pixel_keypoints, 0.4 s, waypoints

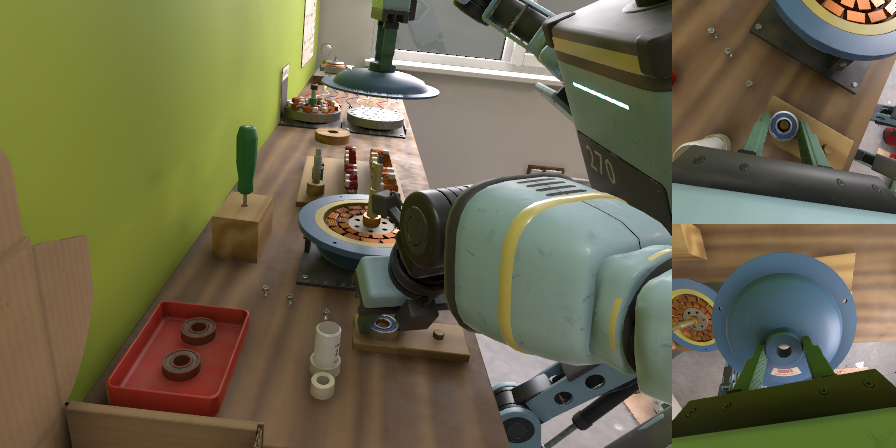R 88 -302 951, -9 91 41, -11 -42 90, 49. L 58 118 618, -21 56 80, 96 -2 27, 38. Base. Camera 387, 9 -90 -42

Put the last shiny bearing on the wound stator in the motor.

R554153499549260503543254494 L582552487556626481540628497 B499500500
